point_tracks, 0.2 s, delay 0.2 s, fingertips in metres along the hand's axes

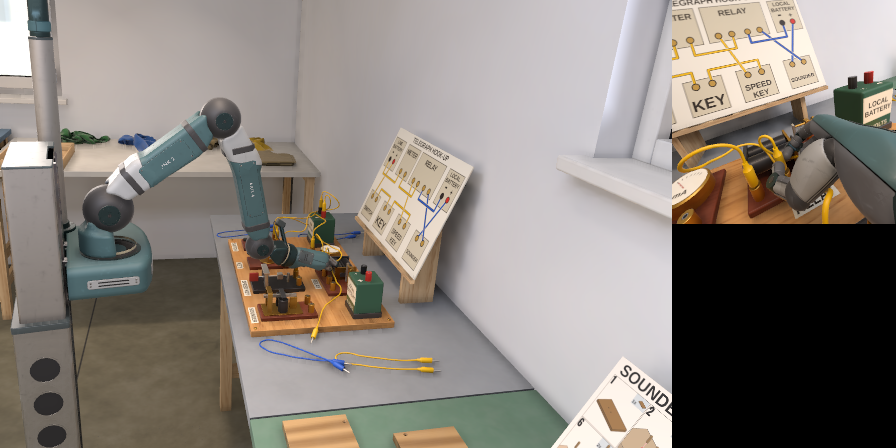R -28 122 1745, 33 31 89, 91 13 -39, 1, tips 21 35 107, 19 57 107, 7 45 63. Base. Camera 755, 7 -94 -33
0: (310.2, 254.1, 1.638)
1: (322.2, 264.3, 1.749)
2: (328.7, 265.5, 1.740)
3 thumb: (0.021, 0.035, 0.107)
4 index: (0.019, 0.057, 0.107)
5 middle: (0.007, 0.045, 0.063)
base: (0.000, 0.000, 0.000)

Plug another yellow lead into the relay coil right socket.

0: (310.2, 253.6, 1.639)
1: (322.2, 264.0, 1.750)
2: (328.4, 265.2, 1.742)
3 thumb: (0.022, 0.061, 0.089)
4 index: (0.024, 0.034, 0.090)
base: (0.000, 0.000, -0.001)
